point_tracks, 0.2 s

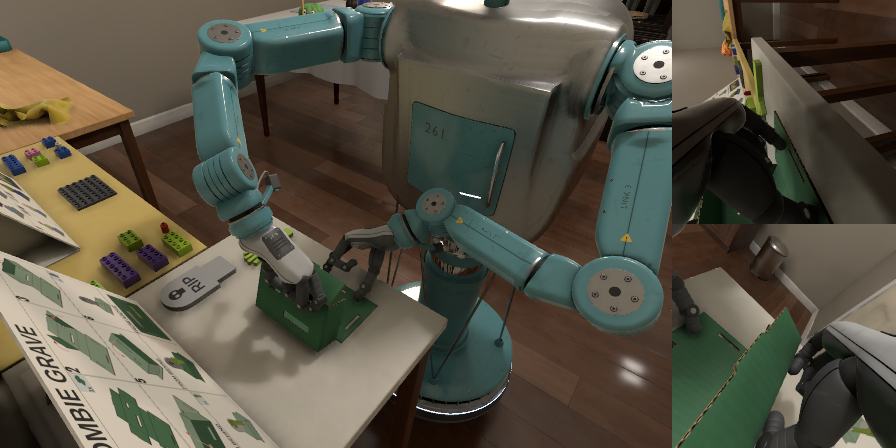R -67 122 649, -1 78 63, 76 41 -50, 28, tips 15 17 107, 16 77 107, 6 44 75. L 11 111 762, -49 87 -2, 76 42 -51, 45, tips 13 -6 124, 15 -88 126, 6 -44 74. Base. Camera 1337, -1 -78 -62
0: (288.3, 243.1, 0.573)
1: (282.5, 291.3, 0.661)
2: (303.9, 306.7, 0.636)
3: (0.015, 0.017, 0.107)
4: (0.016, 0.077, 0.107)
5: (0.006, 0.044, 0.075)
10: (372.3, 226.3, 0.765)
11: (354.5, 290.3, 0.746)
12: (328.2, 273.5, 0.779)
13: (0.013, -0.006, 0.124)
14: (0.015, -0.088, 0.126)
15: (0.006, -0.044, 0.074)
base: (0.000, 0.000, 0.000)

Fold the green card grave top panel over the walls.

0: (300.3, 233.8, 0.587)
1: (293.3, 282.2, 0.675)
2: (314.8, 296.9, 0.651)
3: (0.016, 0.017, 0.107)
4: (0.016, 0.076, 0.107)
10: (372.5, 231.5, 0.771)
11: (352.9, 293.5, 0.757)
12: (332.9, 280.9, 0.783)
13: (0.024, -0.009, 0.124)
14: (0.021, -0.085, 0.126)
